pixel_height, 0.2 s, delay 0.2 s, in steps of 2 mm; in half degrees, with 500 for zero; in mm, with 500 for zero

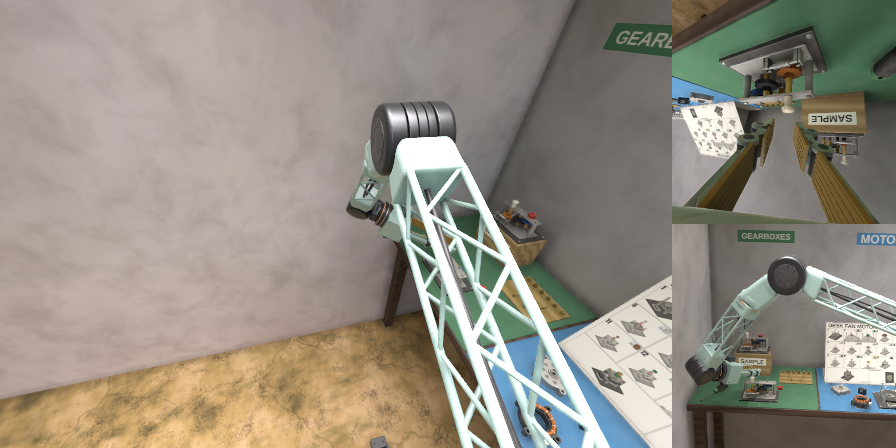R 395 644 676, 91 34 -24, 29 -10 95, 35. Camera 1598, 0 63 77, 100 0 0

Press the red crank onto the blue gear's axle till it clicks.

R460248480526511528500
